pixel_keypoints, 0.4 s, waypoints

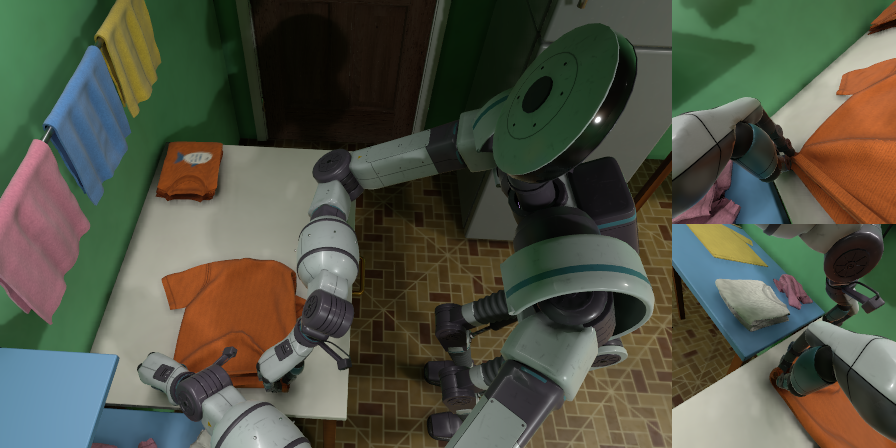R -120 362 1154, -2 58 81, -93 29 -23, 0, tips 22 54 153, 30 73 154, 5 66 155. L -391 363 1148, -21 50 84, 89 45 -4, 0, tips 20 -45 152, 33 -58 154, 7 -54 151. Base. Camera 1963, 1 -59 -81

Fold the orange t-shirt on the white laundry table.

R444703500456726502440735498t500480500i499512500m501516500 L327713500339738500323726500t502514501i498475501m499469503 B500500500
